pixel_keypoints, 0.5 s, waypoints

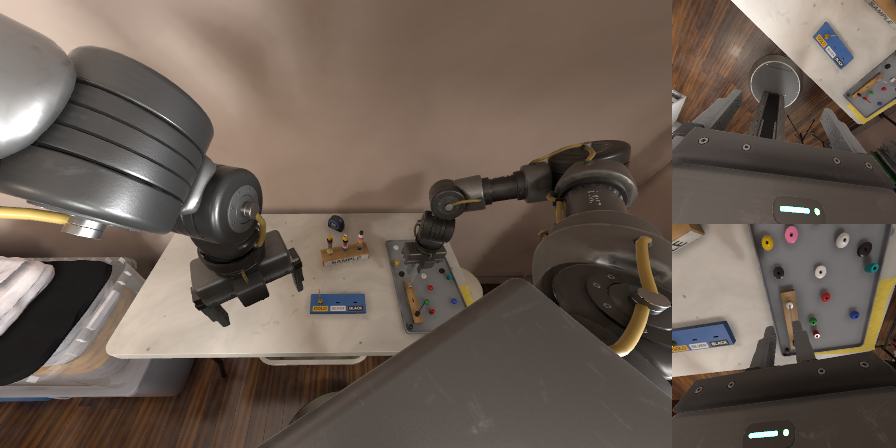R 254 148 734, -1 68 73, 100 -5 6, 24. L -117 121 364, 0 68 73, 88 -35 32, 110. Base. Camera 779, 0 -68 -73

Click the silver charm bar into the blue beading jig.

R591532505574566506587566503 L403546501 B500500500
